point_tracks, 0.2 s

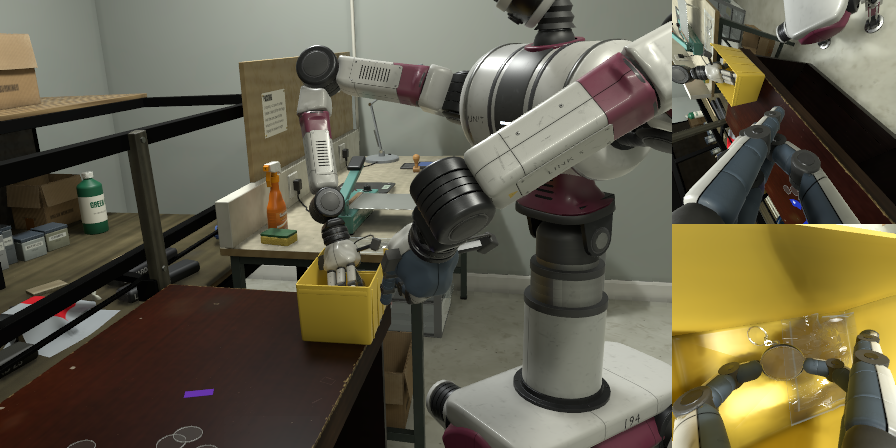R 46 179 1342, 29 94 -17, -34 -6 -94, 42, tips 0 -32 129, 23 88 141, 0 27 130, -23 88 141. L 96 102 854, -12 54 83, 21 83 -51, 0, tips 0 -25 136, 23 -9 156, 0 -32 156, -23 -9 156. Camera 1292, -6 -96 -28
0: (340.2, 253.1, 1.362)
1: (360.4, 304.9, 1.371)
2: (351.6, 306.7, 1.313)
3: (0.000, -0.032, 0.129)
4: (0.023, 0.088, 0.141)
5: (0.000, 0.027, 0.130)
6: (-0.023, 0.088, 0.141)
10: (425.5, 253.0, 0.755)
11: (406.7, 303.1, 0.849)
12: (402.8, 290.2, 0.860)
13: (0.000, -0.025, 0.136)
14: (0.023, -0.009, 0.156)
15: (0.000, -0.032, 0.156)
16: (-0.023, -0.009, 0.156)

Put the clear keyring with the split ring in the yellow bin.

0: (340.2, 253.1, 1.362)
1: (359.4, 305.1, 1.364)
2: (352.7, 306.5, 1.320)
3: (0.000, -0.030, 0.129)
4: (0.023, 0.091, 0.138)
5: (0.000, 0.024, 0.129)
6: (-0.023, 0.092, 0.138)
10: (425.6, 252.9, 0.754)
11: (406.8, 303.0, 0.849)
12: (402.9, 290.1, 0.859)
13: (0.000, -0.032, 0.131)
15: (0.000, -0.019, 0.154)
